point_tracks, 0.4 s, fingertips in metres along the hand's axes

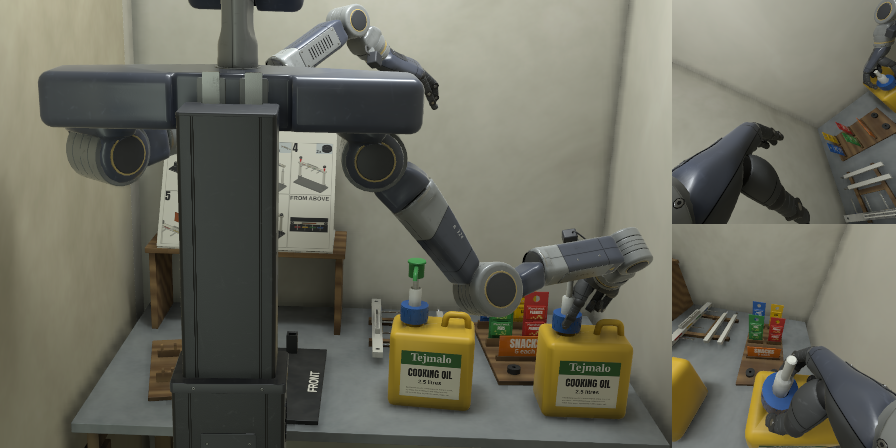R 469 184 1757, -41 83 38, 34 -25 91, 60, tips 15 9 124, 23 84 125, 6 85 125, -10 40 66, -21 39 60. L 151 -248 1860, 7 79 61, -98 18 -12, 96, tips 15 12 123, 21 -106 124, 4 -106 125, -13 -107 122, -28 -104 102. Base. Camera 859, 2 -96 -28
0: (599.1, 266.2, 1.711)
1: (566.0, 321.6, 1.721)
2: (569.9, 307.8, 1.794)
3 thumb: (0.015, 0.009, 0.124)
4 index: (0.023, 0.084, 0.125)
5 middle: (0.006, 0.085, 0.125)
6 ring: (-0.010, 0.040, 0.066)
7 little: (-0.021, 0.039, 0.060)
10: (404.9, 55.6, 1.787)
11: (379.7, 111.2, 1.853)
12: (432.3, 102.3, 1.867)
13 thumb: (0.015, 0.012, 0.123)
14 index: (0.021, -0.106, 0.124)
15 middle: (0.004, -0.106, 0.125)
16 ring: (-0.013, -0.107, 0.122)
17 little: (-0.028, -0.104, 0.102)
base: (0.000, 0.000, 0.000)

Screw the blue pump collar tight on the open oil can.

0: (599.2, 266.8, 1.713)
1: (566.4, 321.0, 1.728)
2: (569.8, 309.4, 1.789)
3 thumb: (0.015, 0.016, 0.124)
4 index: (0.025, 0.081, 0.126)
5 middle: (0.006, 0.076, 0.126)
6 ring: (-0.010, 0.041, 0.065)
7 little: (-0.021, 0.039, 0.059)
10: (405.3, 55.8, 1.787)
11: (380.1, 111.4, 1.853)
12: (432.7, 102.5, 1.867)
